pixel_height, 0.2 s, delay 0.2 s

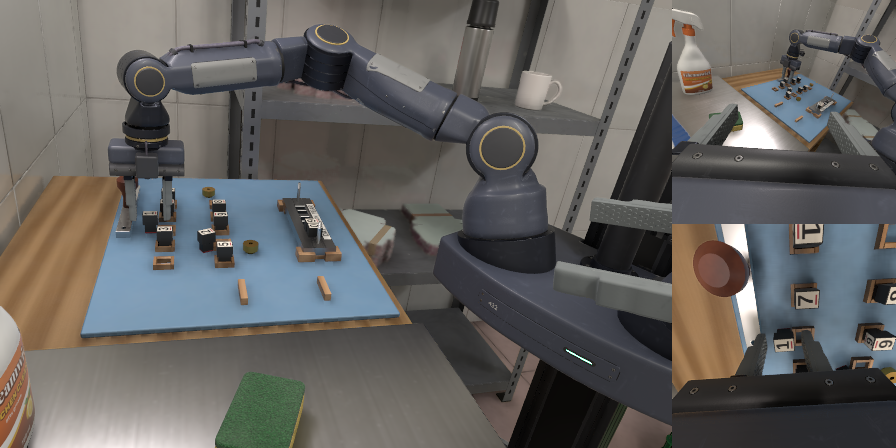R -271 371 763, 0 100 0, 96 0 29, 42. L 222 154 348, -79 18 59, 57 -15 81, 110. Base. Camera 416, 5 42 91, 99 -12 0

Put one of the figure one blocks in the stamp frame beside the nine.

R149213042500500500478 L590241262 B500500500
